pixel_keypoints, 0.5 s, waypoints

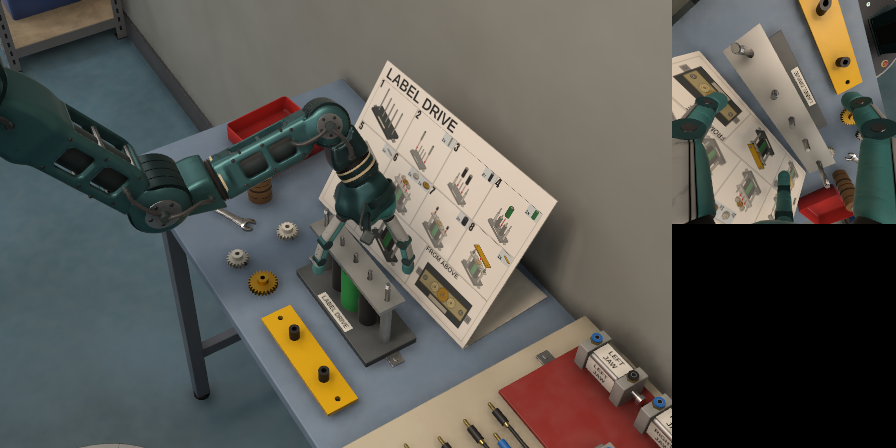R 43 37 1481, -1 69 73, -87 -36 33, 144, tips 0 -80 153, 70 40 153, -70 40 153. Base. Camera 1263, 1 -68 -74

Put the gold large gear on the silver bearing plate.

R503417481537522486467477479t500514500i482490500m520488500 B500500500
